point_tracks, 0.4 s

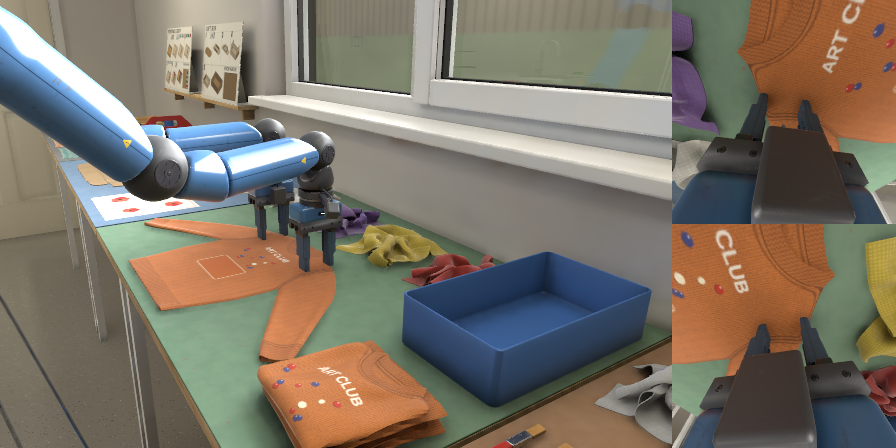R -40 75 1075, 0 95 31, 84 -17 51, 45. L -147 18 1246, 0 95 32, -85 17 -50, 45. Base. Camera 1209, 0 -95 -32
0: (314.8, 202.9, 1.037)
1: (301.1, 263.6, 1.058)
2: (329.0, 257.0, 1.091)
10: (269.7, 180.5, 1.208)
11: (259.1, 233.1, 1.229)
12: (284.3, 228.1, 1.262)
base: (0.000, 0.000, 0.000)

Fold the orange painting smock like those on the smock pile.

0: (314.4, 204.1, 1.038)
1: (300.8, 264.6, 1.059)
2: (328.7, 258.1, 1.092)
10: (269.4, 181.0, 1.208)
11: (258.8, 233.6, 1.230)
12: (284.1, 228.6, 1.263)
